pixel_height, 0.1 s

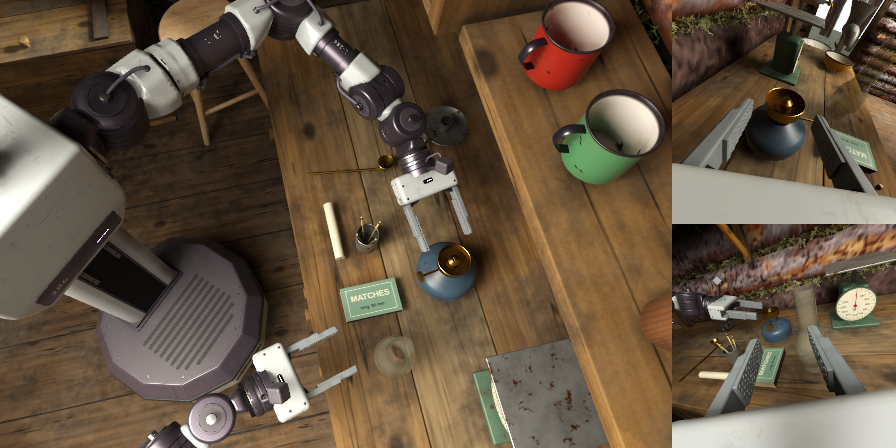R 3 859 97, 88 14 45, 46 0 -89, 60. L 195 905 305, 36 34 -87, -92 0 -38, 78. Camera 1016, -1 94 35, 100 1 0

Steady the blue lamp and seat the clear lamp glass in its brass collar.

R344350157 L445238110
